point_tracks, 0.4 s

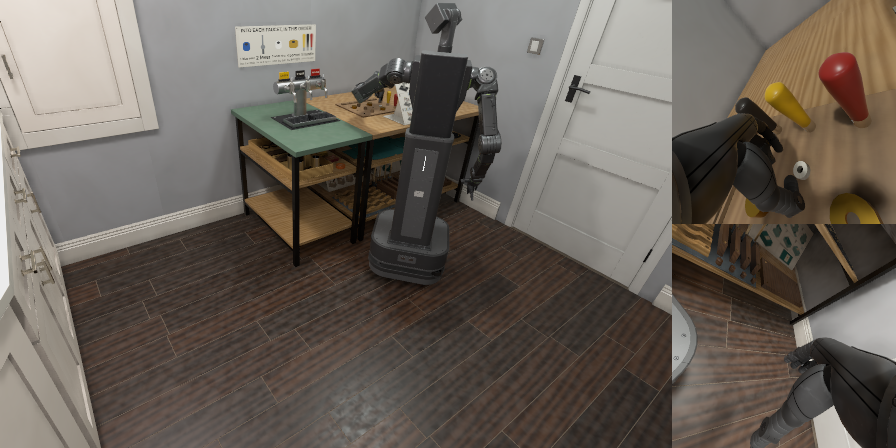R 788 -166 2279, 11 89 44, 10 -45 88, 81, tips 13 -10 103, 18 89 104, 3 90 105, -11 90 102, -24 88 86. L 296 -810 2582, -4 82 57, -24 54 -80, 20, tips 13 -16 90, 14 -60 91, 5 -37 62, -8 -34 55, -18 -33 50. Base. Camera 1515, 5 -84 -55
0: (470.4, 175.4, 2.226)
1: (471.2, 198.2, 2.235)
2: (467.8, 191.5, 2.324)
3: (0.013, -0.010, 0.103)
4: (0.018, 0.089, 0.104)
5: (0.003, 0.090, 0.105)
6: (-0.011, 0.090, 0.102)
7: (-0.024, 0.088, 0.086)
10: (381.5, 82.4, 2.514)
11: (379.1, 101.8, 2.566)
12: (380.0, 100.1, 2.598)
13: (0.013, -0.016, 0.090)
14: (0.014, -0.060, 0.091)
15: (0.005, -0.037, 0.062)
16: (-0.008, -0.034, 0.055)
17: (-0.018, -0.033, 0.050)
base: (0.000, 0.000, 0.000)

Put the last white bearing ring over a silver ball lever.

0: (470.3, 175.4, 2.226)
1: (471.2, 198.2, 2.235)
2: (467.8, 191.4, 2.324)
10: (381.4, 84.7, 2.522)
11: (378.9, 104.0, 2.574)
12: (379.8, 102.3, 2.606)
13: (0.014, -0.017, 0.090)
14: (0.014, -0.061, 0.092)
15: (0.005, -0.037, 0.063)
16: (-0.008, -0.034, 0.056)
